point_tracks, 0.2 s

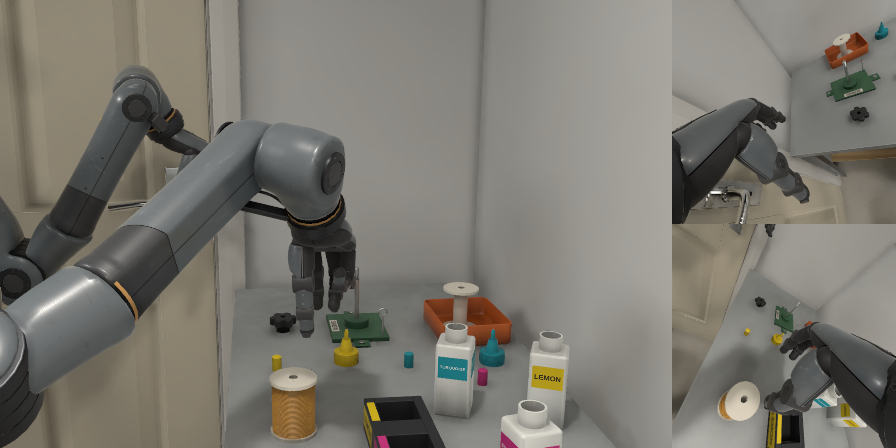R -23 104 901, 1 97 23, 23 -23 95, 70, tips 17 4 123, 27 90 125, 6 90 124, -13 41 66. L -218 -32 1275, 0 97 23, -86 12 -49, 96, tips 17 13 122, 29 -106 123, 6 -107 125, -18 -107 121. Base. Camera 1300, 0 -97 -23
0: (314.3, 212.1, 0.874)
1: (305.5, 323.1, 0.859)
2: (324.6, 297.9, 0.944)
3: (0.017, 0.004, 0.123)
4: (0.027, 0.090, 0.125)
5: (0.006, 0.090, 0.124)
6: (-0.013, 0.041, 0.066)
10: (203.6, 133.5, 1.247)
11: (173.2, 207.9, 1.247)
12: (238.0, 200.9, 1.304)
13: (0.017, 0.013, 0.122)
14: (0.029, -0.106, 0.123)
15: (0.006, -0.107, 0.125)
16: (-0.018, -0.107, 0.121)
base: (0.000, 0.000, 0.000)

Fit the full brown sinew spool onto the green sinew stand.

0: (295.7, 229.8, 0.850)
1: (286.8, 344.4, 0.834)
2: (305.6, 316.4, 0.920)
3: (0.017, 0.003, 0.123)
6: (-0.013, 0.040, 0.066)
10: (203.6, 133.5, 1.248)
11: (173.3, 208.0, 1.247)
12: (238.0, 200.8, 1.304)
